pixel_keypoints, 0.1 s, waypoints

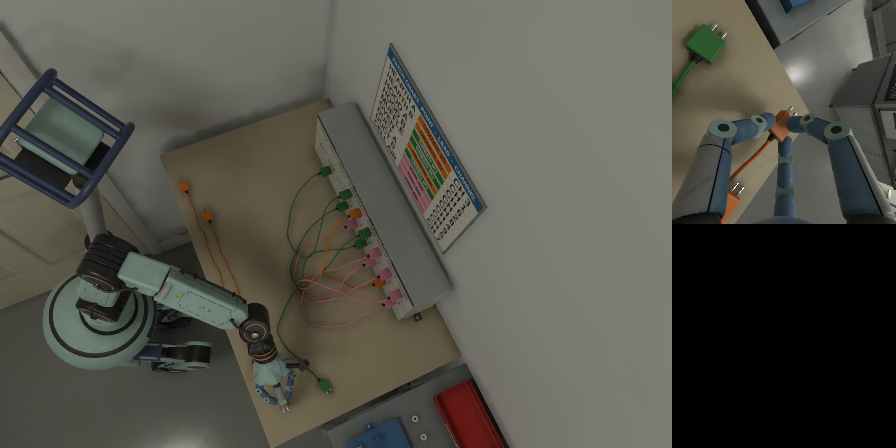R -138 450 1342, 21 87 45, -64 48 -61, 19, tips 0 -20 146, 10 6 143, -18 12 146. Base. Camera 1478, 8 -35 -93

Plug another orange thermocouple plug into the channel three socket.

R427688473443737471436747478t500506497i500500500m505492496 B501500500
